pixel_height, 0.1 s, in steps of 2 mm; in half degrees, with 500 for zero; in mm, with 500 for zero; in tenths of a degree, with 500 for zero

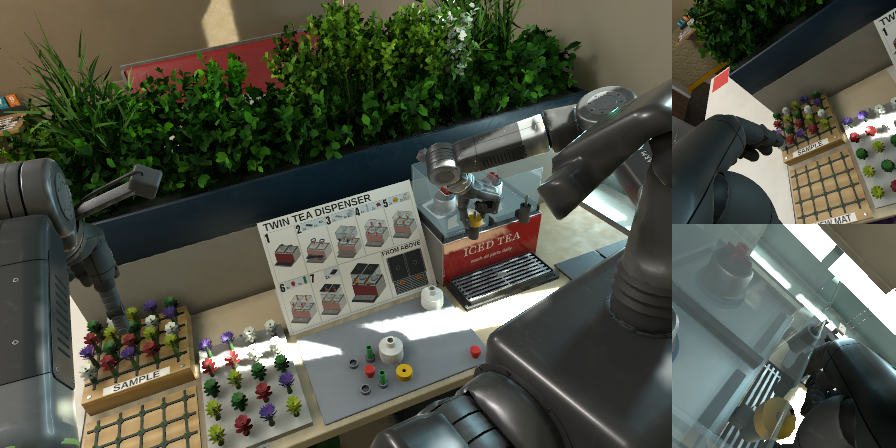R 262 651 909, 2 100 1, 91 -3 42, 24, tips 12 20 124, 21 73 125, 6 45 70, -10 42 62, -22 41 56. L -328 358 412, 0 100 0, 51 0 -86, 96, tips 15 12 123, 21 -106 124, 4 -106 125, -13 -107 122, -28 -104 102. Base. Camera 1670, -7 56 82, 99 13 0

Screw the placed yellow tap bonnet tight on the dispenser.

R475217509500500500487t485510500i514491500m500500499r500500499l500500500 L113296656500500500500 B500500500
